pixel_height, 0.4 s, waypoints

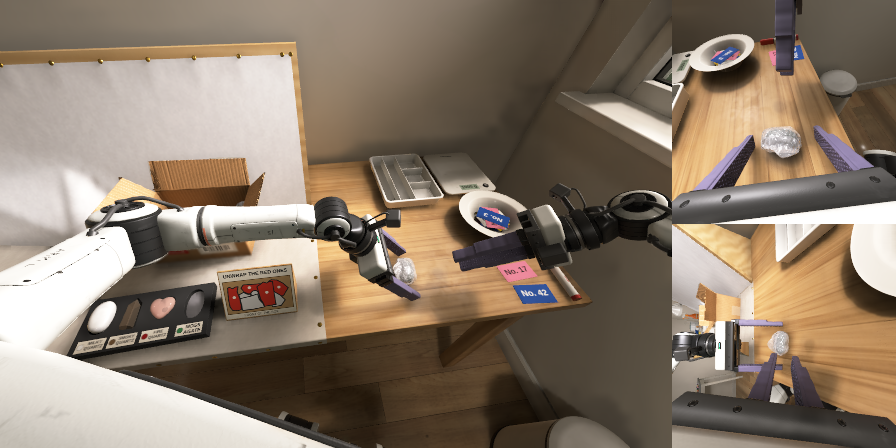R 267 440 294, -76 64 11, 63 77 -9, 26. L 163 507 307, 66 75 5, 8 0 -100, 108. Base. Head 15 48. Camera 529, 0 74 67, 100 0 0

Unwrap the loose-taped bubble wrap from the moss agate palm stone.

R458259089500498494510 L405271020502500473460 B500500500
